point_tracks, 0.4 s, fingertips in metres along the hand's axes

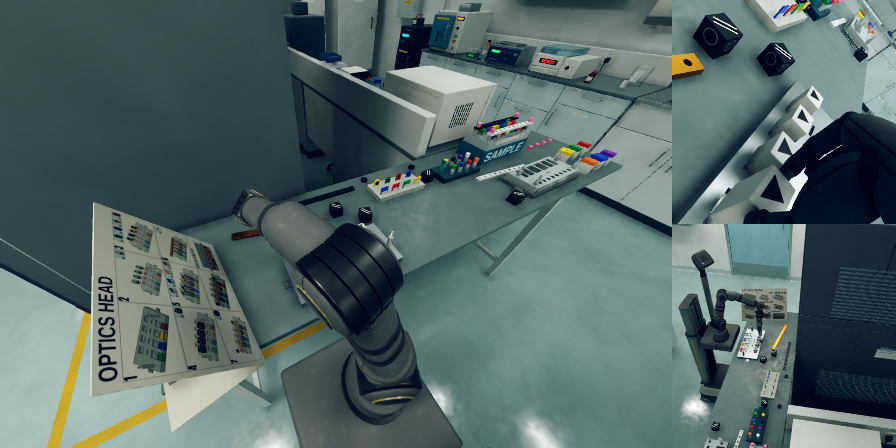R -84 55 640, 1 69 72, 89 -33 31, 16, tips 15 19 104, 12 59 105, 6 37 53. Base. Camera 583, 0 -70 -72
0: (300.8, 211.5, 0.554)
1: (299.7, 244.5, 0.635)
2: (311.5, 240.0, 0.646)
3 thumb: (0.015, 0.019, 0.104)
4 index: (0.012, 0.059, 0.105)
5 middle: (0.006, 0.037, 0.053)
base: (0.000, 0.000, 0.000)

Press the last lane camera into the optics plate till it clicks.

0: (301.2, 212.7, 0.556)
1: (302.4, 244.4, 0.639)
2: (309.4, 241.8, 0.646)
3 thumb: (0.015, 0.050, 0.092)
4 index: (0.017, 0.029, 0.093)
5 middle: (0.006, 0.037, 0.052)
